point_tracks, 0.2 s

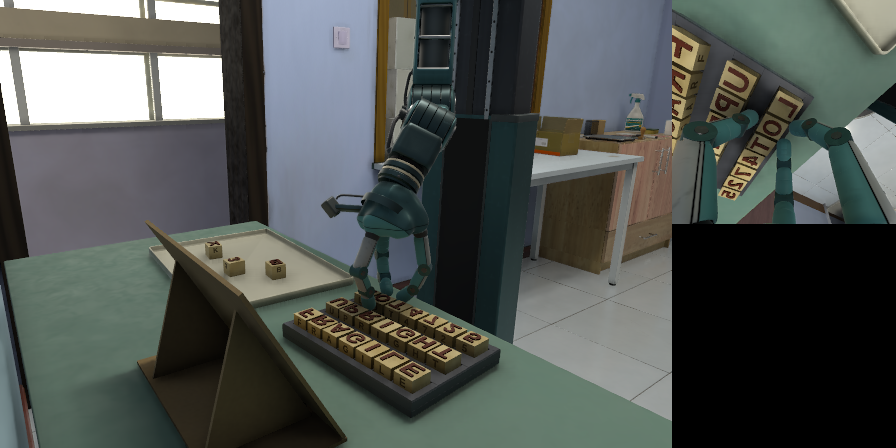R 79 98 729, 1 96 26, 75 -18 64, 34, tips 0 -43 153, 14 8 152, -14 8 153. Base. Camera 332, 1 -96 -27
0: (391.6, 210.2, 0.698)
1: (376.8, 295.3, 0.712)
2: (401.9, 285.5, 0.747)
3: (0.000, -0.043, 0.153)
4: (0.014, 0.008, 0.152)
5: (-0.014, 0.008, 0.153)
base: (0.000, 0.000, 0.000)

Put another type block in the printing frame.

0: (391.9, 202.9, 0.695)
1: (377.2, 288.5, 0.710)
2: (402.2, 279.0, 0.744)
